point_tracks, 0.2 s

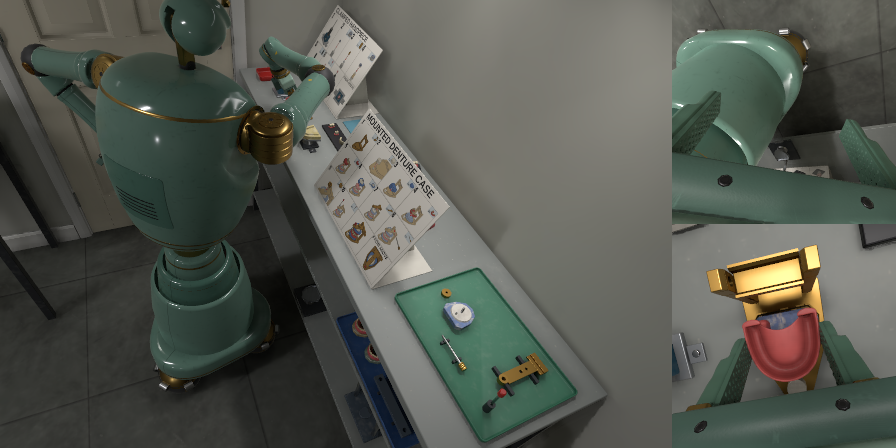R -159 -466 1556, 25 54 80, 38 71 -60, 62. L -719 -120 1508, 8 81 58, 20 -59 78, 110. Base. Camera 1744, 11 -68 -72
0: (281.3, 72.5, 1.459)
1: (289.3, 93.3, 1.580)
2: (296.2, 104.9, 1.531)
10: (125.2, 160.7, 1.438)
11: (147.6, 181.1, 1.559)
12: (127.3, 199.9, 1.457)
base: (0.000, 0.000, 0.000)

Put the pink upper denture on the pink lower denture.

0: (281.3, 73.0, 1.460)
1: (288.8, 92.9, 1.585)
2: (296.8, 106.3, 1.528)
10: (125.3, 160.7, 1.438)
11: (147.7, 181.1, 1.559)
12: (127.3, 199.9, 1.457)
